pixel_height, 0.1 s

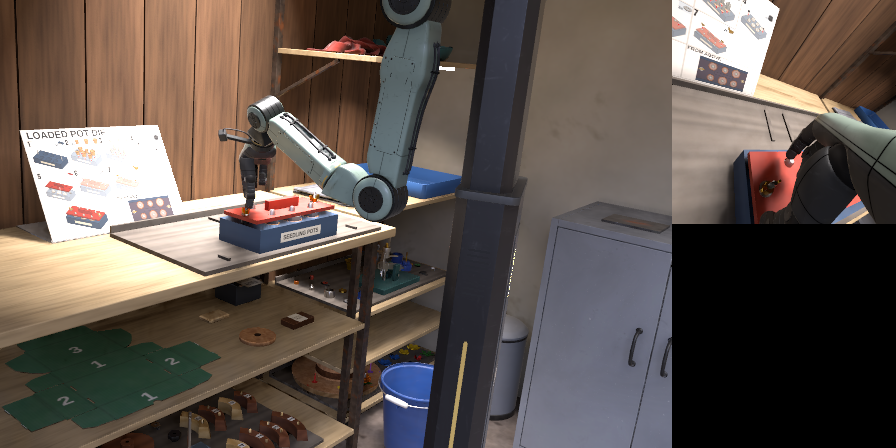R -197 385 1666, 0 100 0, -21 0 98, 52, tips 19 10 148, 18 111 149, 8 52 89, -13 49 80. Base. Camera 528, 2 25 97, 100 -8 0

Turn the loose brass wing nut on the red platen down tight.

R250186171500483500494t500501500i501490499m500500500r500500500 B500500500
